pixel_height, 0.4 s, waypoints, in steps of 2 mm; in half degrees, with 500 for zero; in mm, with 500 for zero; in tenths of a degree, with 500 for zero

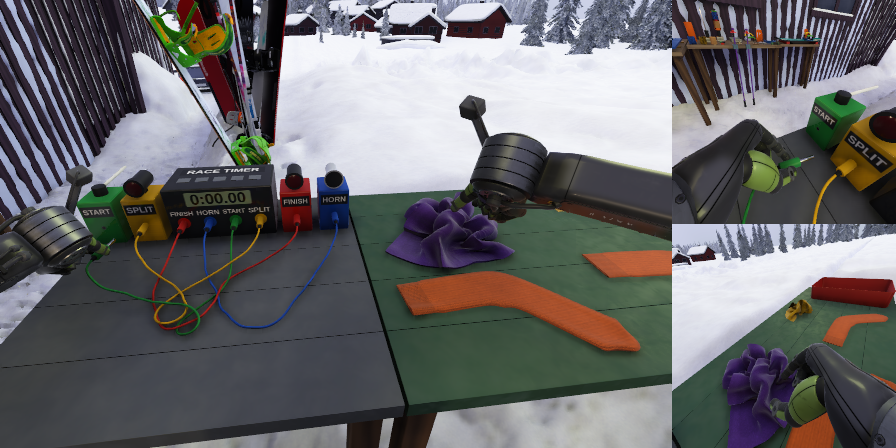R 240 280 509, -25 76 60, 93 1 37, 19, tips 15 23 124, 15 70 125, 7 44 74, -10 40 66, -21 39 60. L -469 382 498, 6 76 65, 100 0 -9, 2, tips 18 -35 125, 16 -58 126, 7 -45 63, -10 -43 56, -22 -42 51. Base. Camera 1220, 0 54 84, 100 0 0

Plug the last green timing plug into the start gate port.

R467203469500501500500t500500500i500500500m500500499r500500500l500500500 L081249415500482501498t501479492i504522491m500501501r500500500l501501501 B500501500
